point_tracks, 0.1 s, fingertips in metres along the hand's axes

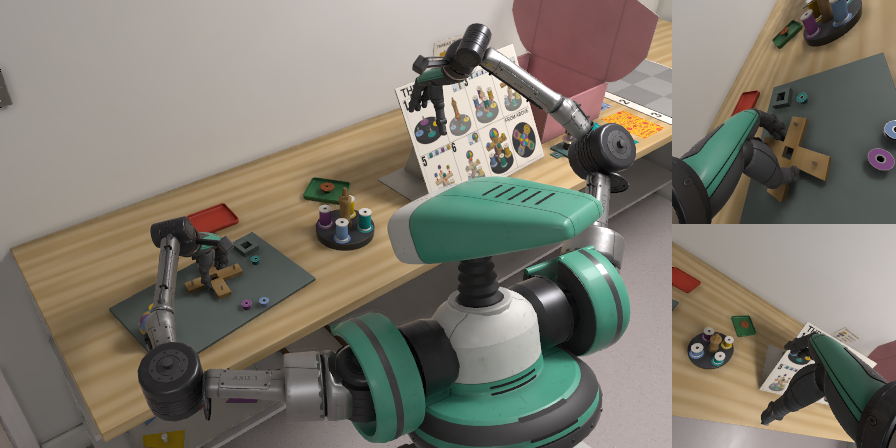R 198 -228 1349, 1 80 61, -42 -55 72, 96, tips 15 -12 123, 21 106 124, 4 106 125, -13 107 122, -28 104 102. L -271 112 1398, 1 80 60, -25 58 -77, 49, tips 15 -15 124, 23 -79 125, 7 -80 125, -10 -40 61, -21 -39 56. Base. Camera 960, -1 -80 -61
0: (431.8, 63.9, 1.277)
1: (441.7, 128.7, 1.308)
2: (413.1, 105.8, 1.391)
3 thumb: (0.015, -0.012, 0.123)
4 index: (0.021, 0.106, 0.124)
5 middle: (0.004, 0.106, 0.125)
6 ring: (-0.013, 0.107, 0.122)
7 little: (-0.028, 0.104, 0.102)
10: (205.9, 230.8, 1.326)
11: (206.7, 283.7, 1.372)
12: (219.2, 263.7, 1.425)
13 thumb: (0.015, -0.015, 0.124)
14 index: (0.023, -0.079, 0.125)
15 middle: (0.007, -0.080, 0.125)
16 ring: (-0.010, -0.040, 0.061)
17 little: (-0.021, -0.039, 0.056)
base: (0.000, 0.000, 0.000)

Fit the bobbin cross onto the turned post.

0: (431.9, 63.7, 1.276)
1: (441.8, 128.6, 1.307)
2: (413.1, 105.6, 1.391)
10: (207.2, 218.2, 1.312)
11: (208.9, 269.8, 1.363)
12: (219.8, 254.3, 1.405)
13 thumb: (0.016, -0.034, 0.121)
14 index: (0.023, -0.069, 0.124)
15 middle: (0.006, -0.070, 0.123)
16 ring: (-0.010, -0.040, 0.060)
17 little: (-0.021, -0.039, 0.054)
